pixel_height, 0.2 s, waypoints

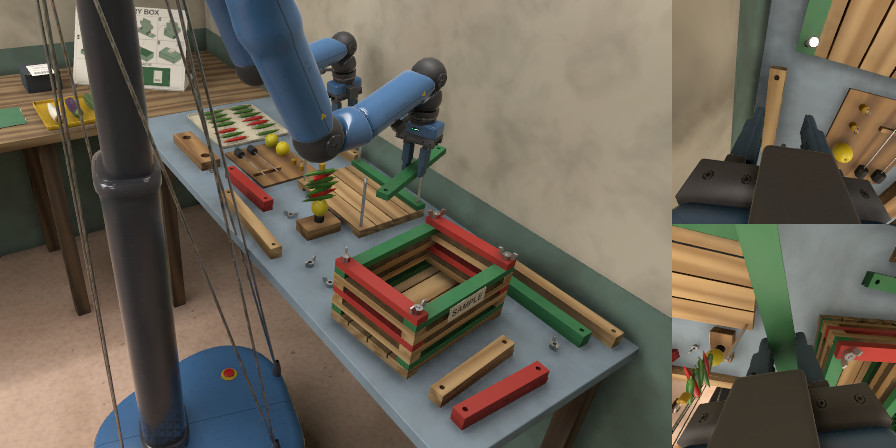R 224 630 1218, 0 100 0, 83 0 -55, 29. L 73 697 1649, 10 99 7, -78 12 -61, 46. Base. Camera 843, 4 55 84, 100 -7 0

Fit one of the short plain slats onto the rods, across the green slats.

R392155222500464500471 L339123108503498497500 B500500500
